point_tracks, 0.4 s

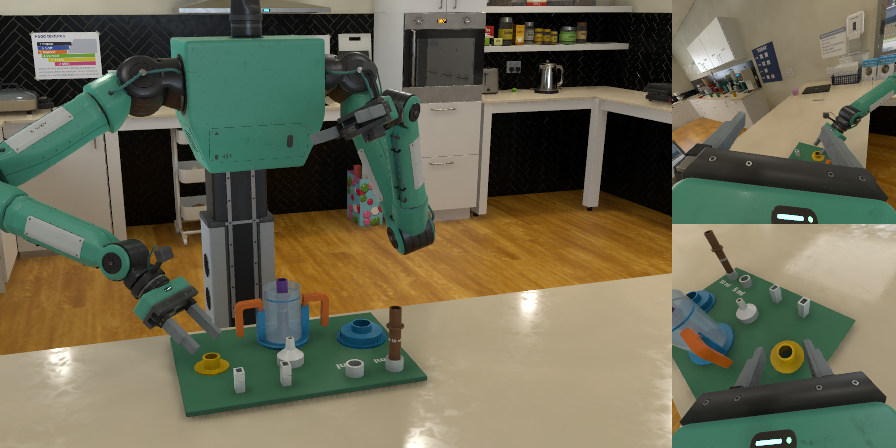R -238 205 1337, 72 67 -17, -44 25 -86, 56. L 5 -181 1404, -60 29 -74, -70 26 67, 110. Base. Camera 1515, 0 -96 -28
0: (156.4, 291.7, 1.358)
1: (214.4, 329.7, 1.370)
2: (189.1, 346.2, 1.304)
10: (373.6, 114.9, 1.493)
11: (314.1, 138.3, 1.447)
12: (362.5, 114.5, 1.360)
base: (0.000, 0.000, 0.000)

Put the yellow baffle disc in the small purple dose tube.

0: (160.4, 299.9, 1.360)
1: (218.2, 337.7, 1.372)
2: (193.2, 354.6, 1.306)
10: (373.6, 114.9, 1.493)
11: (314.1, 138.3, 1.447)
12: (362.6, 114.4, 1.361)
